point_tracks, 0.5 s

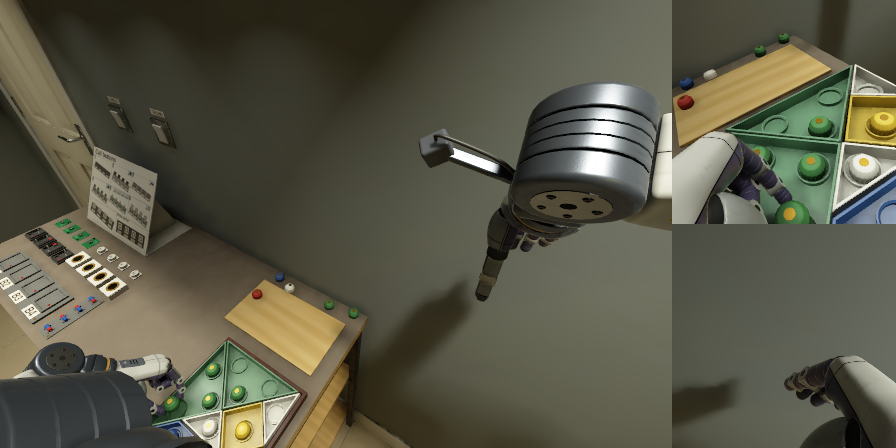R 212 51 392, 0 78 62, 59 -50 64, 96, tips 15 -12 123, 21 106 124, 4 106 125, -13 107 122, -28 104 102. L -354 378 632, 28 88 38, -67 46 -58, 14, tips 15 -26 124, 15 -65 125, 7 -45 64, -10 -42 57, -21 -41 52. Base. Camera 751, 0 -78 -62
0: (532.0, 182.7, 0.318)
1: (482.6, 289.4, 0.355)
2: (504.2, 237.9, 0.429)
3: (0.015, -0.012, 0.123)
4: (0.021, 0.106, 0.124)
5: (0.004, 0.106, 0.125)
6: (-0.013, 0.107, 0.122)
7: (-0.028, 0.104, 0.102)
10: (139.7, 359.8, 0.587)
11: (161.3, 406.2, 0.622)
12: (177.2, 393.3, 0.642)
13: (0.015, -0.026, 0.124)
14: (0.015, -0.065, 0.125)
15: (0.007, -0.045, 0.064)
16: (-0.010, -0.042, 0.057)
17: (-0.021, -0.041, 0.052)
base: (0.000, 0.000, 0.000)

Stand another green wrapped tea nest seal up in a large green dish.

0: (532.0, 182.6, 0.317)
1: (482.6, 289.4, 0.355)
2: (504.2, 237.9, 0.429)
10: (145.5, 365.3, 0.604)
11: (169.3, 407.5, 0.643)
12: (178.3, 400.0, 0.655)
13: (0.015, -0.033, 0.122)
14: (0.016, -0.057, 0.123)
15: (0.007, -0.045, 0.063)
16: (-0.011, -0.043, 0.056)
17: (-0.021, -0.042, 0.051)
